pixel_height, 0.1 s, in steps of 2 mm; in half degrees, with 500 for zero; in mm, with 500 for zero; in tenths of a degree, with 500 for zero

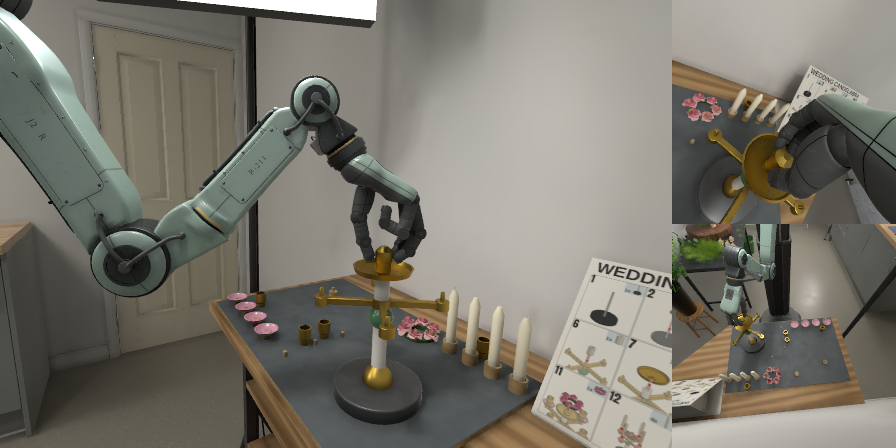R 84 147 576, -1 100 -1, 100 1 9, 28, tips 20 33 149, 31 80 150, 9 81 150, -13 51 68. Base. Camera 1277, 0 18 98, 100 -3 0

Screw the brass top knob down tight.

R382249565501456500502t500499500i500501500m500500500r500499503 B500500500
